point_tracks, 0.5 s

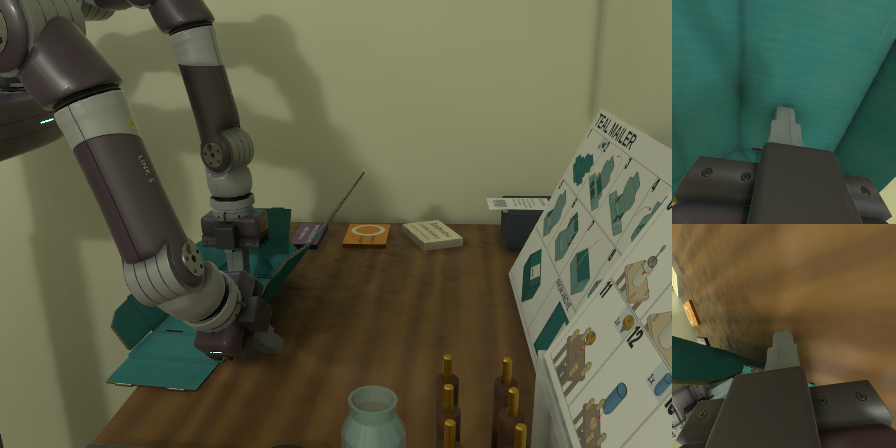R -87 155 811, 40 49 78, -13 87 -48, 0. L -156 100 1021, 5 95 31, -98 -2 22, 0. Base. Camera 1225, -4 -95 -31
0: (218.3, 306.9, 0.718)
1: (269.5, 335.2, 0.816)
2: (266.8, 349.9, 0.806)
10: (232.7, 214.0, 0.983)
11: (234.1, 283.7, 1.023)
12: (245.6, 284.2, 1.019)
base: (0.000, 0.000, 0.000)

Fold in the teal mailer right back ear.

0: (172.4, 300.0, 0.722)
1: (228.8, 329.0, 0.820)
2: (225.6, 343.6, 0.810)
10: (233.2, 219.8, 0.986)
11: (234.5, 289.1, 1.026)
12: (246.0, 289.6, 1.022)
